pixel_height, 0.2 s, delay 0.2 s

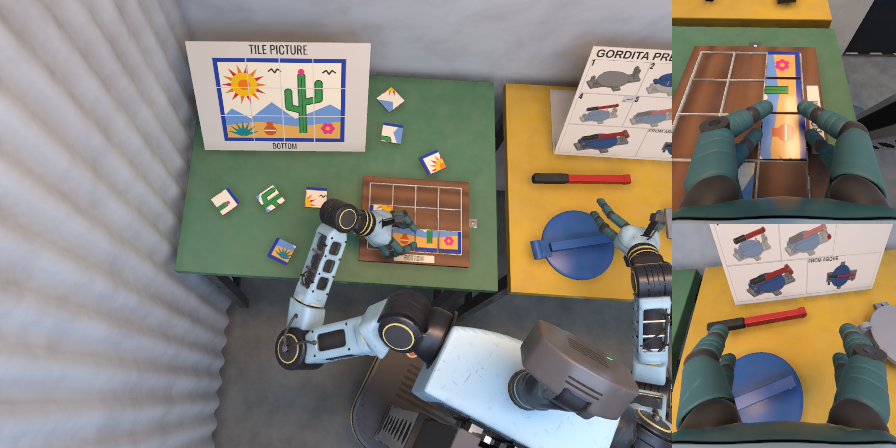R 673 1230 389, 18 57 80, 98 0 -21, 112, tips 19 -66 131, 19 66 131, -19 66 131, -19 -66 131. L 178 1324 362, 76 65 -5, -6 0 -100, 24, tips 19 21 130, 19 -19 129, -19 -33 131, -19 32 131. Base. Camera 1368, 0 96 29, 100 0 0

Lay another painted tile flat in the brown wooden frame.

R626214137t500500500i500500500m500500500r500500500 L406236040500500500536t500518502i500481502m500493500r500506500 B500500500
